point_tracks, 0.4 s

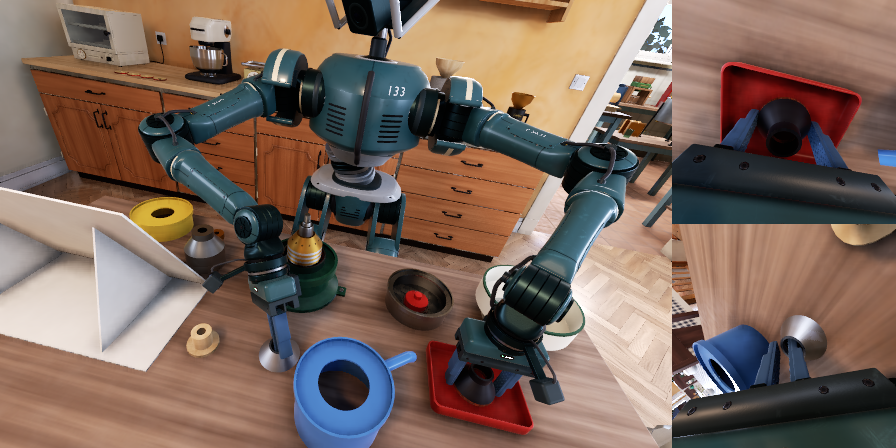R -88 205 498, 18 98 5, -49 4 87, 13. L 232 263 502, -13 83 55, -98 -20 8, 69. Base. Camera 481, 13 -83 -54
0: (268.0, 275.9, 0.492)
1: (285.3, 349.5, 0.484)
2: (278.7, 343.2, 0.513)
10: (505.2, 335.7, 0.436)
11: (447.0, 373.9, 0.505)
12: (500.6, 386.8, 0.499)
base: (0.000, 0.000, 0.000)

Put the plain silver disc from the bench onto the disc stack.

0: (267.5, 276.2, 0.491)
1: (283.4, 348.6, 0.489)
2: (279.4, 344.7, 0.506)
10: (504.7, 336.4, 0.436)
11: (449.5, 375.1, 0.505)
12: (497.2, 386.6, 0.499)
